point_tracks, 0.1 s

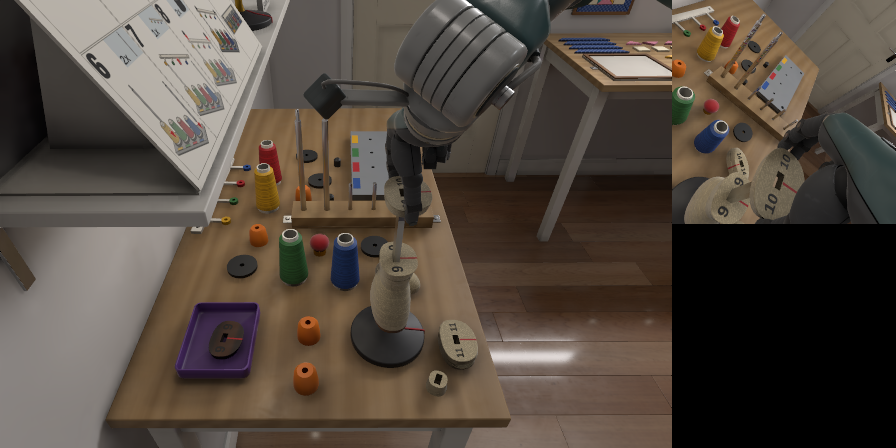R 85 -39 521, 7 75 65, -4 -65 76, 67, tips 15 6 124, 24 89 125, 6 88 125, -10 41 58, -21 41 53. Base. Camera 591, -1 -77 -63
0: (408.9, 97.9, 0.443)
1: (411.0, 214.0, 0.488)
2: (399.6, 171.0, 0.554)
3: (0.015, 0.006, 0.124)
4: (0.024, 0.089, 0.125)
5: (0.006, 0.088, 0.125)
6: (-0.010, 0.041, 0.058)
7: (-0.021, 0.041, 0.053)
base: (0.000, 0.000, 0.000)

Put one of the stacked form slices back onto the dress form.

0: (408.0, 102.9, 0.447)
1: (409.2, 213.3, 0.498)
2: (399.8, 177.7, 0.553)
3: (0.015, 0.011, 0.124)
4: (0.024, 0.086, 0.125)
5: (0.006, 0.084, 0.125)
6: (-0.010, 0.041, 0.059)
